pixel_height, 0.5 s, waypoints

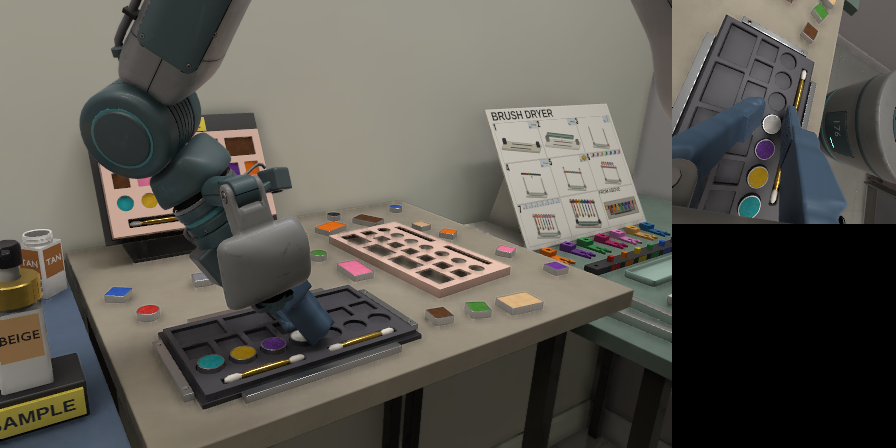R -16 262 485, 56 81 14, 52 -22 -82, 25. Base. Camera 291, 1 31 95, 100 -2 0

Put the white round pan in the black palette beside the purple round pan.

R316304045500497500504
